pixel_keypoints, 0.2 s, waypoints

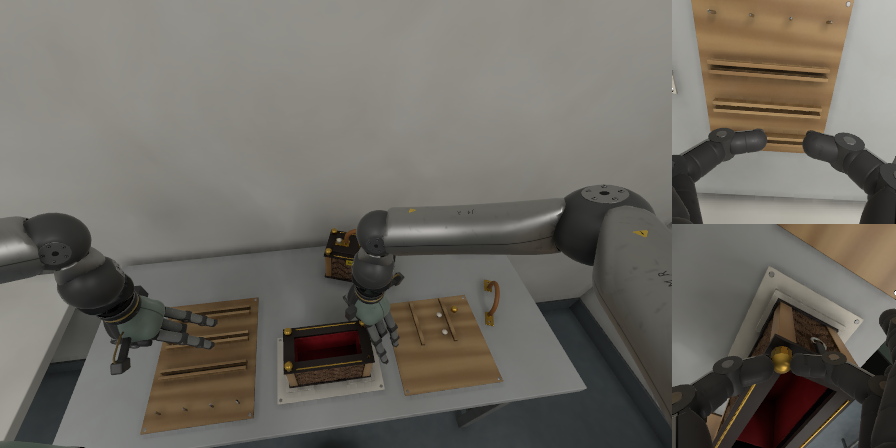R 66 232 725, 0 66 75, 64 57 -51, 11, tips 0 -17 129, 23 78 145, 0 12 130, -23 89 140. L -355 239 623, 0 66 75, -99 10 -9, 25, tips 0 23 129, 23 -102 129, 0 -20 130, -23 -102 129. Base. Camera 828, 0 -66 -75

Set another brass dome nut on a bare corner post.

R531610500524641496529651504t500507496i500500500m500491496r500501500 L296635500312676500337672500t500500500i500500500m500499500r500500500 B500500500
